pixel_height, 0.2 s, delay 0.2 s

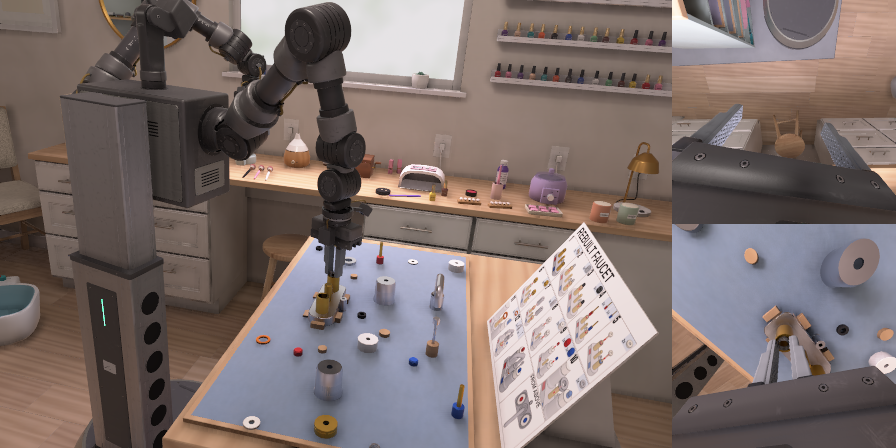R 27 539 1095, 0 100 0, 80 0 -61, 16. L -260 360 1753, 0 100 0, -90 0 44, 110. Base. Camera 619, 2 36 93, 100 -6 0

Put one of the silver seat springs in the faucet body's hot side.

R333269080500500500511 L250128259 B500500500
